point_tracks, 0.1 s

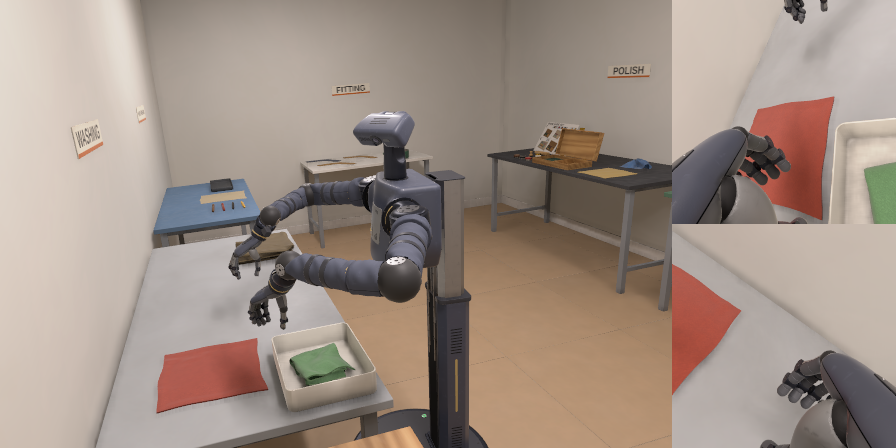R -313 177 1717, 9 96 27, -98 13 -14, 47, tips 15 17 124, 21 78 125, 4 80 125, -13 80 121, -28 82 109. L -170 270 1345, 8 95 30, 78 13 -62, 49, tips 15 -15 124, 21 -78 125, 4 -79 125, -12 -79 121, -28 -81 109. Base. Camera 835, -8 -95 -29
0: (241.9, 240.8, 1.684)
1: (256.1, 271.6, 1.721)
2: (237.0, 274.3, 1.712)
3: (0.015, 0.017, 0.124)
4: (0.021, 0.078, 0.125)
5: (0.004, 0.080, 0.125)
6: (-0.013, 0.080, 0.121)
7: (-0.028, 0.082, 0.109)
10: (268.0, 281.1, 1.308)
11: (282.3, 323.8, 1.324)
12: (264.9, 317.6, 1.366)
13: (0.015, -0.015, 0.124)
14: (0.021, -0.078, 0.125)
15: (0.004, -0.079, 0.125)
16: (-0.012, -0.079, 0.121)
17: (-0.028, -0.081, 0.109)
base: (0.000, 0.000, 0.000)

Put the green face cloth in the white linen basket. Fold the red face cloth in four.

0: (236.0, 246.3, 1.661)
1: (250.4, 277.5, 1.697)
2: (231.1, 280.3, 1.687)
3: (0.015, 0.015, 0.124)
4: (0.021, 0.079, 0.125)
5: (0.004, 0.079, 0.125)
10: (258.1, 285.7, 1.304)
11: (273.8, 327.5, 1.325)
12: (254.1, 322.6, 1.359)
14: (0.021, -0.079, 0.125)
16: (-0.012, -0.079, 0.122)
